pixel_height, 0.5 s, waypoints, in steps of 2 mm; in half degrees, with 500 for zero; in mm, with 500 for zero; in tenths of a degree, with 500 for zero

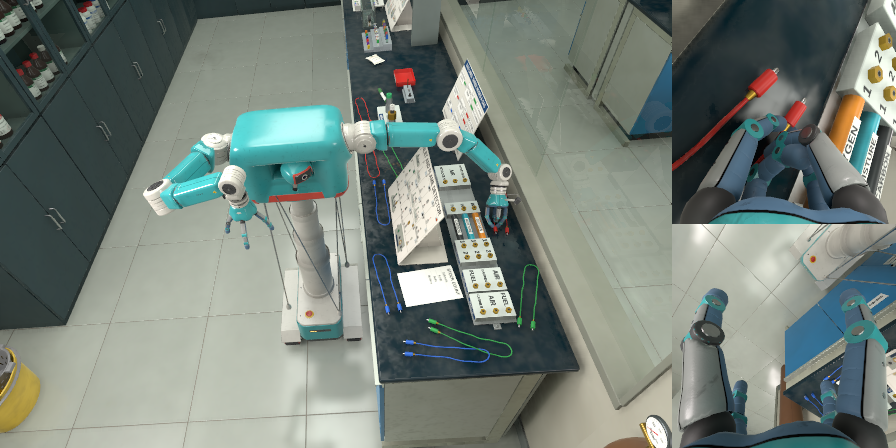R -373 1040 935, 0 100 0, 100 0 3, 126, tips 0 -73 123, 72 0 123, 0 72 123, -72 0 123. L 535 1364 1171, -9 76 -65, -8 -65 -75, 0, tips 0 -15 99, 6 0 123, 0 15 78, -10 0 123. Base. Camera 2226, -6 74 67, 100 8 0

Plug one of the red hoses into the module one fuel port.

R249228593t500500500 L496221441t500492487i491500495m500503502r510500495 B499500500
